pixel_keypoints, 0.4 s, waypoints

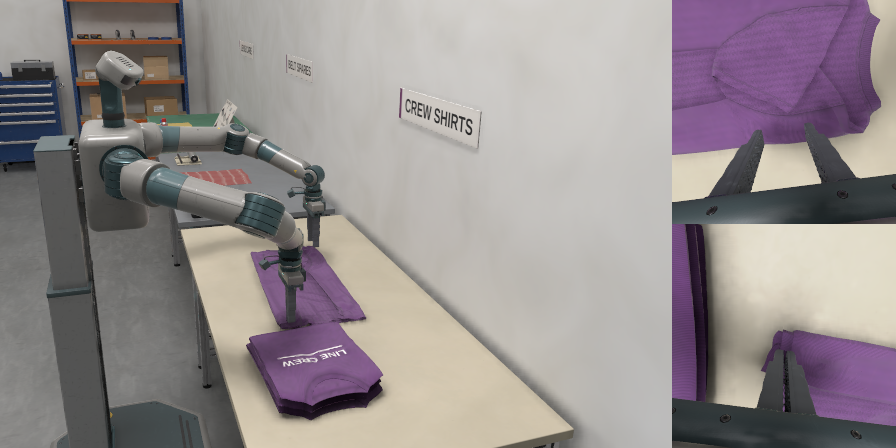R -141 291 1954, -2 94 33, -32 -32 89, 3. L -87 65 2414, -1 94 33, -32 -31 90, 58. Base. Camera 1750, 1 -94 -33

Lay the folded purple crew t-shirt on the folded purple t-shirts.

R458556491461617480455603502 L462460467459500473466513461 B500500500
